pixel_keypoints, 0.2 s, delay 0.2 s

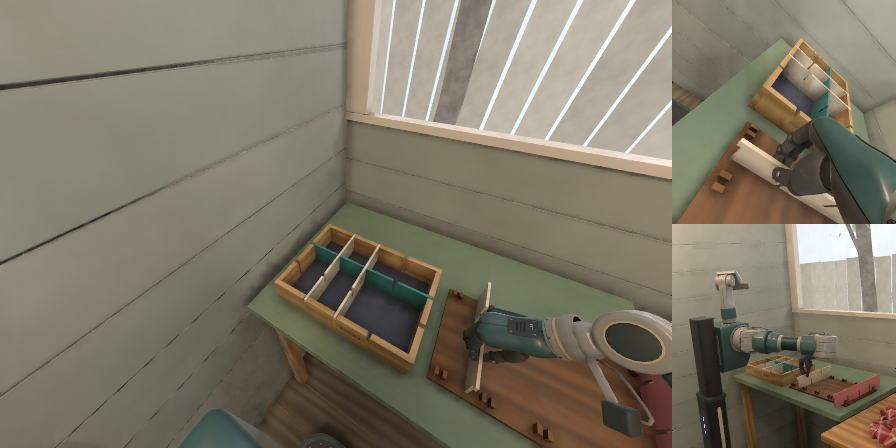R 294 264 452, 0 74 67, -85 -35 39, 1, tips 15 40 125, 24 56 125, 7 56 125, -10 41 59, -21 40 54. Base. Camera 572, 0 -75 -67

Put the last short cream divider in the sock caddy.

R691639403659684428650677424t502521491i498490496m499489495r500501497l500501498 B500500500
